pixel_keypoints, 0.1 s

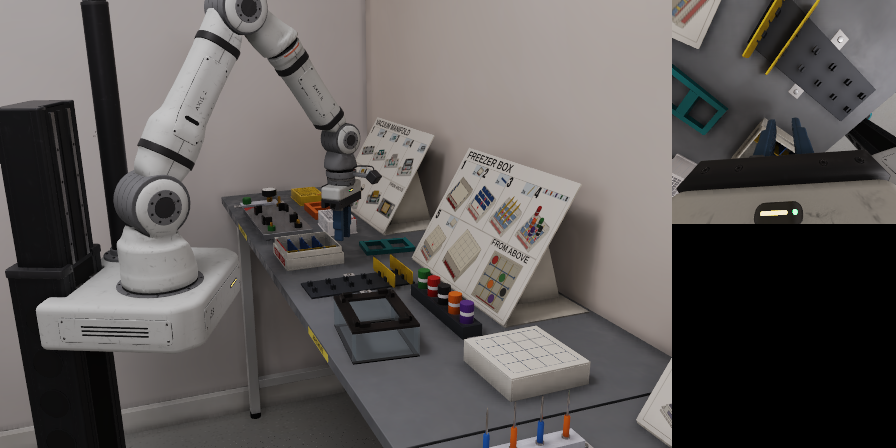R 15 22 1576, 2 96 28, -47 26 -84, 22. Base. Camera 1410, -3 -96 -28

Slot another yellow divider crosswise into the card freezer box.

R518442488525514486513520490
